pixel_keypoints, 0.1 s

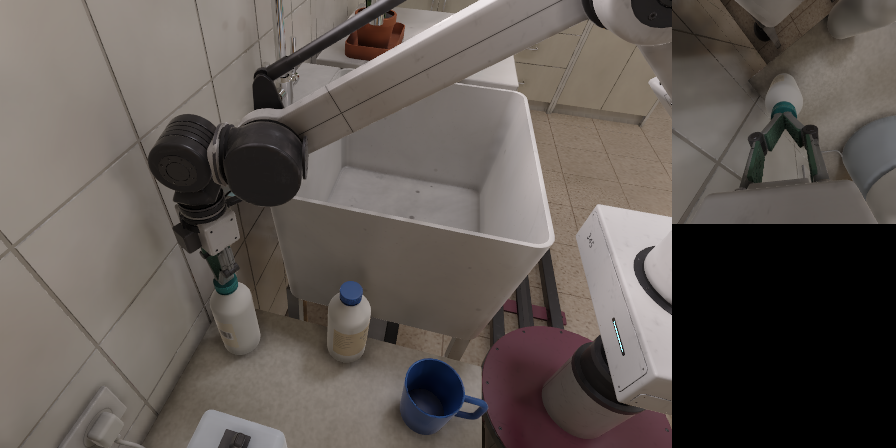R -193 88 647, -3 71 70, 75 48 -45, 0. Camera 735, 3 -71 -70

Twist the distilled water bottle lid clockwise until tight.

R373478456383552464392565459
